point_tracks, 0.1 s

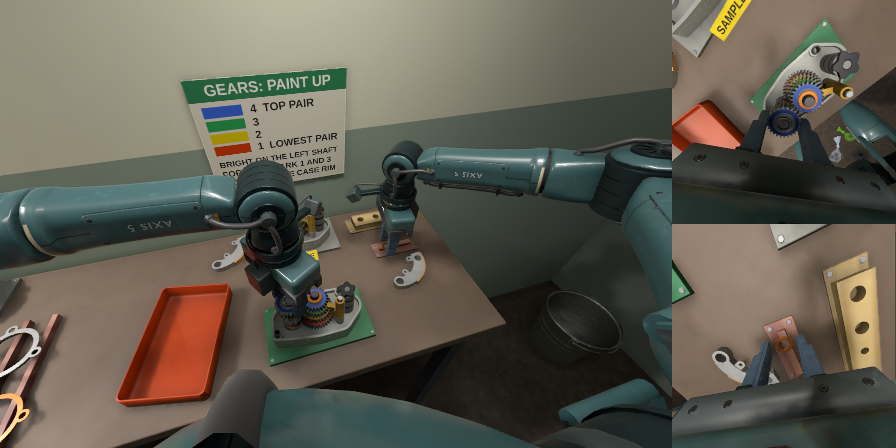R 118 43 636, 0 73 69, -13 -68 72, 35. L -76 120 447, 0 72 69, 75 46 -48, 41. Base. Camera 496, 0 -72 -69
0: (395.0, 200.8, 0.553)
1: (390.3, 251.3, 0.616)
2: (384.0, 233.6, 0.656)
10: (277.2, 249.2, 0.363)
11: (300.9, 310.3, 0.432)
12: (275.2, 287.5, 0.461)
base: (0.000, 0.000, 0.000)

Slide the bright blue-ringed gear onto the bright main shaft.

0: (394.9, 201.5, 0.555)
1: (390.3, 251.7, 0.617)
2: (383.9, 234.1, 0.657)
10: (277.7, 251.8, 0.367)
11: (299.0, 310.0, 0.438)
12: (277.6, 290.9, 0.462)
